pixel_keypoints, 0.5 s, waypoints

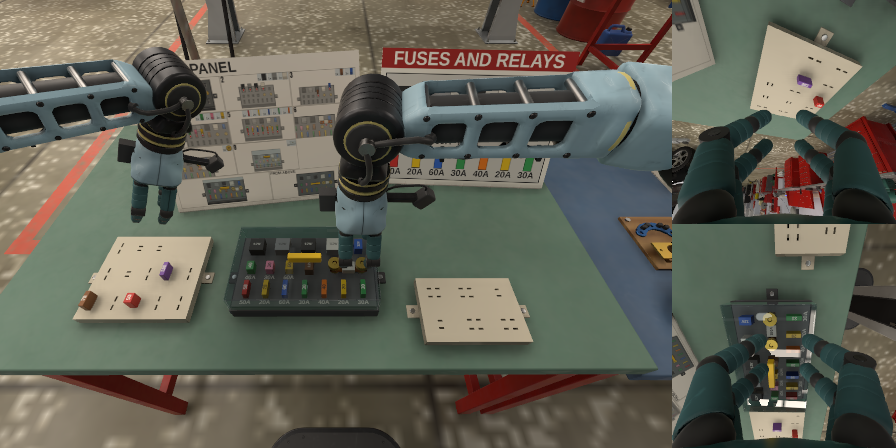R 31 35 470, -1 61 79, 0 79 -61, 36, tips 19 -26 131, 19 26 131, -19 26 131, -19 -26 131. L -313 -27 510, -47 68 57, 35 73 -58, 25, tips 19 20 131, 19 -21 131, -19 -21 131, -19 20 131. Base. Head 0 52. Camera 543, 0 -62 -78

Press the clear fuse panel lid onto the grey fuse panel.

R622463398591522425599576411i500500500m500501500r500500500 L324388500315487503315462497t500500500i500501500m500500500r500500500 B500500500
